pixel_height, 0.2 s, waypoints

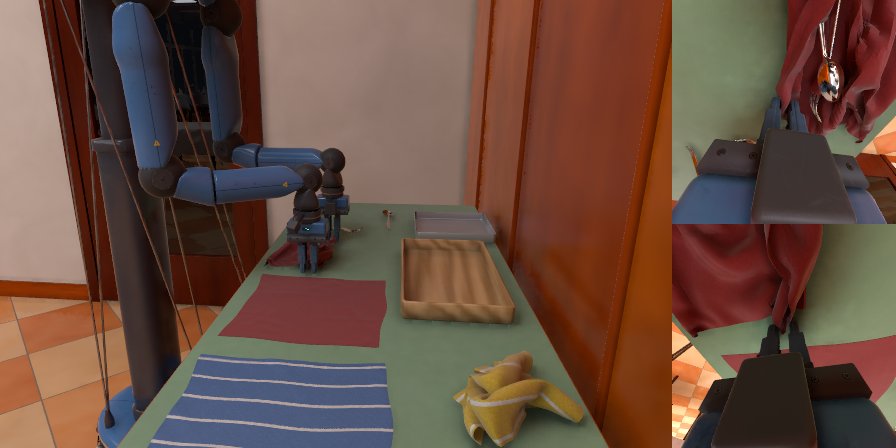R -72 455 1132, 0 100 0, 99 0 -13, 17. L -14 454 1371, 0 100 0, -99 0 13, 14. Base. Camera 468, 0 29 96, 100 1 0

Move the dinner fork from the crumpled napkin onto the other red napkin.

R308266013500500500492 L332235015500501500493 B500500500
